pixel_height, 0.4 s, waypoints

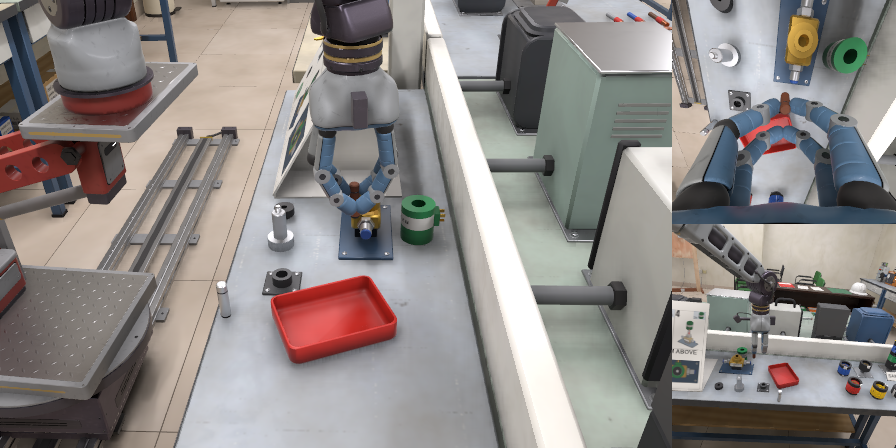R 14 352 607, 1 100 -1, 99 -1 11, 7, tips 18 -10 146, 18 13 146, -18 4 146, -18 -7 146. Base. Camera 463, -1 54 84, 100 2 0

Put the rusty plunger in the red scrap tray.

R332278080500487500493t500506498i500490497m500490496r500509496 B500500500
